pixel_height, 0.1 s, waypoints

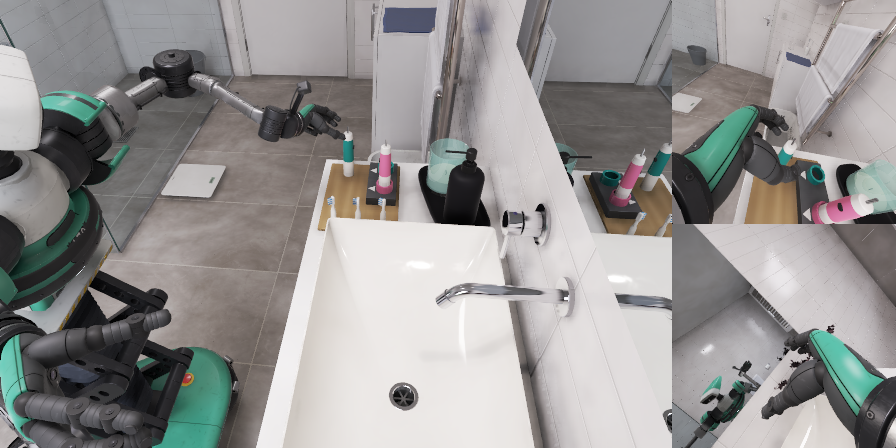R -169 338 196, 99 -1 17, 16 -22 -96, 96, tips 15 -12 123, 21 106 124, 4 106 125, -13 107 122, -28 104 102. L -18 626 1032, 79 58 18, 21 2 -98, 59, tips 15 -10 124, 24 -83 125, 6 -84 125, -10 -40 66, -21 -39 60. Base. Camera 791, -2 68 73, 100 4 0

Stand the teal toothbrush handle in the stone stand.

R144366453 L331135137499477498501t500500500i500500500l500500500 B500500500
